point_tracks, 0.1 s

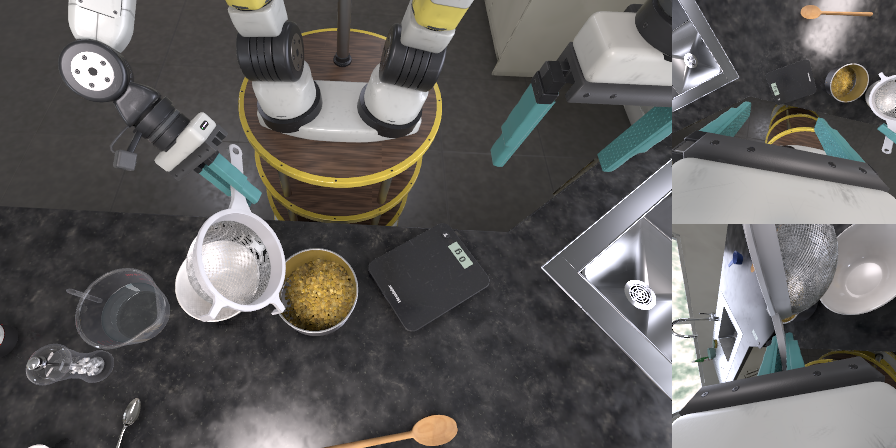R -149 -47 582, 63 59 51, -76 32 57, 9. L 242 -76 371, -2 41 91, -100 -5 1, 110. Camera 727, 1 -41 -91
0: (189.0, 146.6, 0.521)
1: (253.6, 192.4, 0.573)
2: (243.2, 198.6, 0.590)
10: (650.6, 60.0, 0.261)
11: (496.4, 150.4, 0.371)
12: (615.4, 156.0, 0.370)

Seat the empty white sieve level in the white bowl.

0: (172.7, 149.4, 0.534)
1: (239.4, 192.0, 0.576)
2: (234.2, 196.6, 0.590)
10: (650.3, 60.0, 0.261)
11: (496.3, 150.4, 0.371)
12: (615.3, 156.0, 0.370)
